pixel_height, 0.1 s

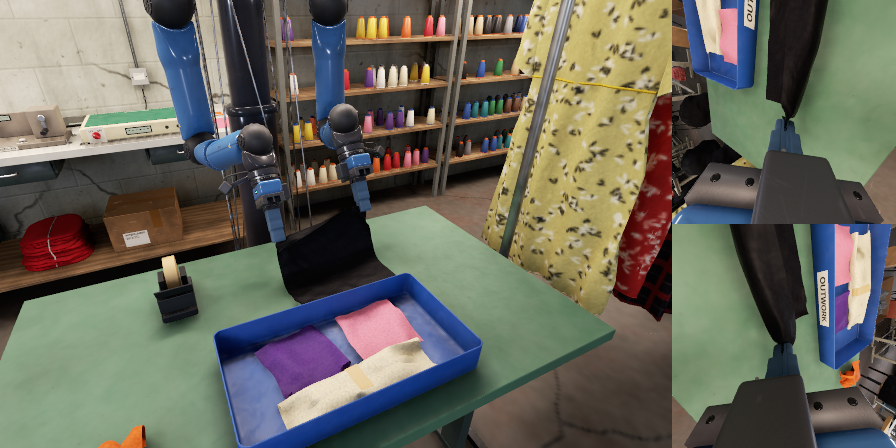R -135 433 717, 22 85 -48, 35 -52 -77, 2. L 66 413 825, 22 85 -47, -36 52 77, 2. Base. Camera 548, 0 49 87, 100 1 0

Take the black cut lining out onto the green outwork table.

R276238099499500500501 L359210116499500500501
